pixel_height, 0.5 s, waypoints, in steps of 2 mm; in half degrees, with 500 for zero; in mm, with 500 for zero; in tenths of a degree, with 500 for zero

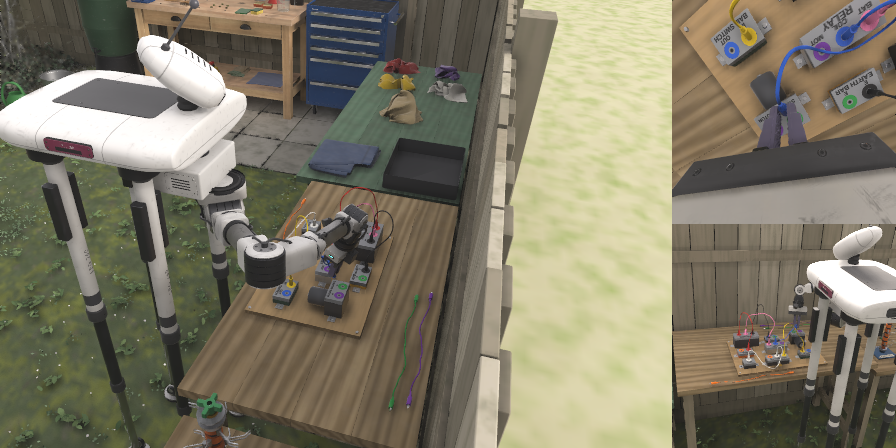R 33 1040 1250, -21 97 15, 57 0 82, 11. Base. Camera 1984, 2 57 82, 100 -4 0

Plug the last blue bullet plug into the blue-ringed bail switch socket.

R292273463533518539489 B500500500
